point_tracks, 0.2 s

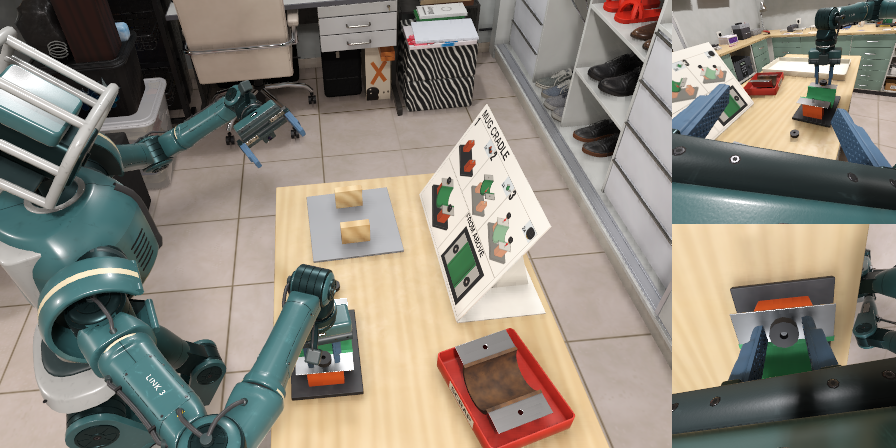R -24 250 1057, 7 72 69, -98 17 -9, 38. L -128 -174 1262, 51 62 -60, -80 59 -7, 110. Base. Camera 997, -6 -72 -69
0: (316.7, 317.6, 0.975)
1: (337.7, 353.6, 1.060)
2: (307.0, 359.7, 1.055)
10: (254.8, 117.7, 1.334)
11: (253.9, 162.0, 1.257)
12: (301.1, 128.1, 1.266)
base: (0.000, 0.000, 0.000)

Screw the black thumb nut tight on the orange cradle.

0: (316.7, 317.5, 0.975)
1: (336.8, 350.8, 1.064)
2: (307.9, 362.4, 1.050)
